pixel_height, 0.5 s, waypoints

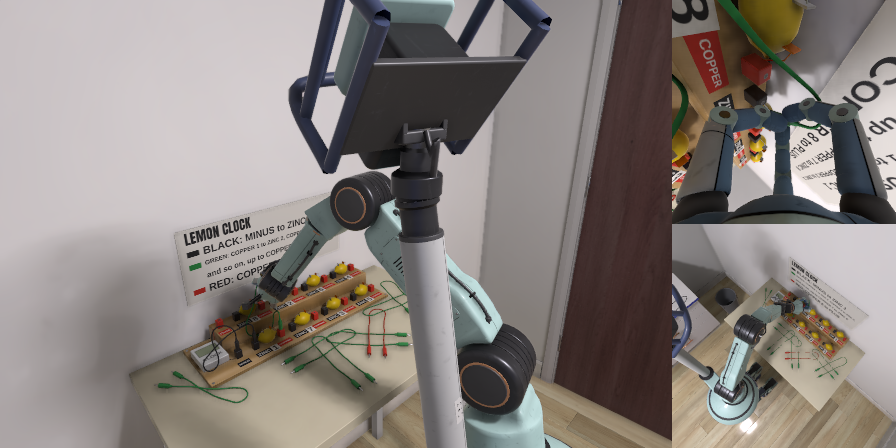R -225 588 1077, -25 51 82, -9 -86 51, 2, tips 0 -5 125, 11 0 133, -10 4 133. Base. Camera 697, -1 34 94, 100 4 0

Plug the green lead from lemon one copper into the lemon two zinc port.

R269272167501501499498t500499501i485497490m514494489
